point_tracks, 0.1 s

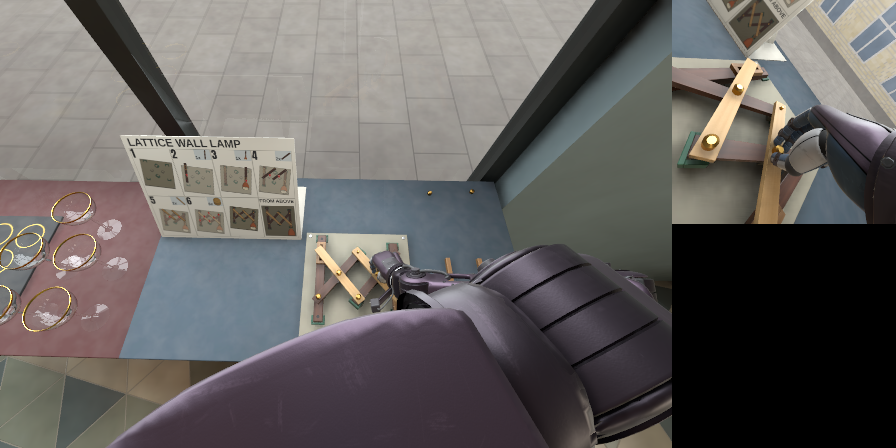R 111 130 707, 1 46 89, -33 -84 44, 8, tips 13 30 104, 20 50 105, 5 49 105, -8 34 51, -18 33 46. Base. Head -22 63. Camera 749, 0 -45 -89
0: (384.7, 256.6, 0.601)
1: (379.6, 277.6, 0.701)
2: (375.4, 267.9, 0.713)
3: (0.013, 0.030, 0.104)
4: (0.020, 0.050, 0.105)
5: (0.005, 0.049, 0.105)
6: (-0.008, 0.034, 0.051)
7: (-0.018, 0.033, 0.046)
base: (0.000, 0.000, 0.000)
head: (-0.390, 1.098)

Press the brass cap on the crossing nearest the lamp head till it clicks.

0: (384.8, 256.4, 0.599)
1: (379.1, 276.1, 0.701)
2: (376.1, 269.0, 0.710)
3: (0.013, 0.036, 0.102)
4: (0.019, 0.048, 0.104)
5: (0.005, 0.046, 0.103)
6: (-0.008, 0.034, 0.049)
7: (-0.017, 0.033, 0.045)
